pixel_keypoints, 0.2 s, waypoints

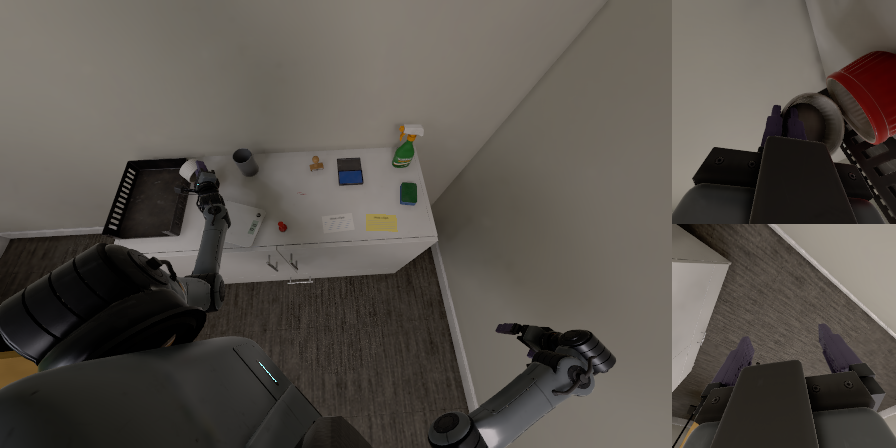R 563 365 699, 0 38 92, 75 61 -25, 94. L -545 -233 895, -48 -77 42, -57 64 51, 11. Camera 857, 0 -38 -92

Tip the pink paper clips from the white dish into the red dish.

R712679500661653500696693500 L373446508364415496366410503
